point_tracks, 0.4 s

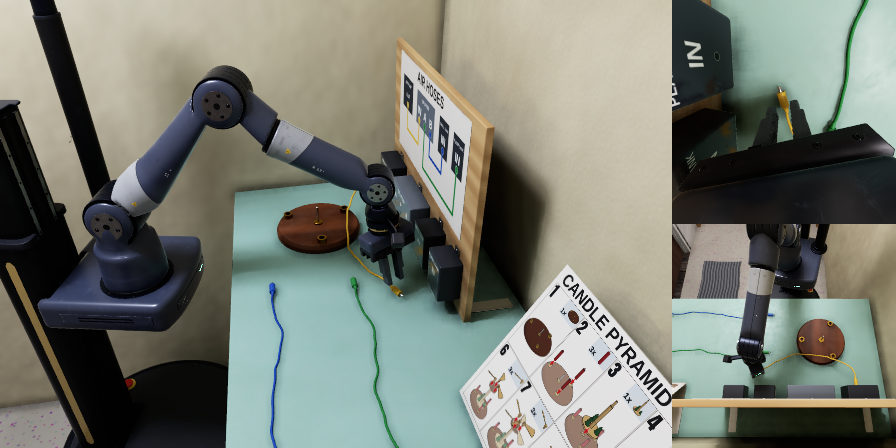R 125 114 1167, 20 86 47, -83 40 -38, 20. Base. Camera 776, -4 -84 -54
0: (383.8, 228.2, 1.111)
1: (399.6, 271.0, 1.175)
2: (385.0, 279.1, 1.159)
base: (0.000, 0.000, 0.000)

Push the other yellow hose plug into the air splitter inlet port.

0: (386.0, 239.2, 1.117)
1: (401.2, 279.5, 1.187)
2: (386.7, 287.9, 1.172)
